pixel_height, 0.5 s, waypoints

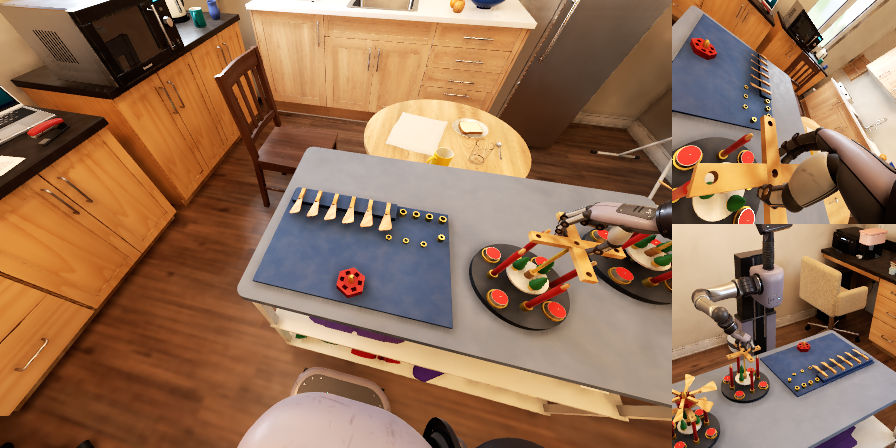R 469 399 252, 1 100 0, -54 0 84, 37, tips 14 14 105, 20 65 106, 6 63 106, -9 36 47. Base. Camera 606, 0 81 59, 100 0 0

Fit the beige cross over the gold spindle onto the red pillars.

R569244192500499500485t501514498i500493499m499493498r500500500 B500500500
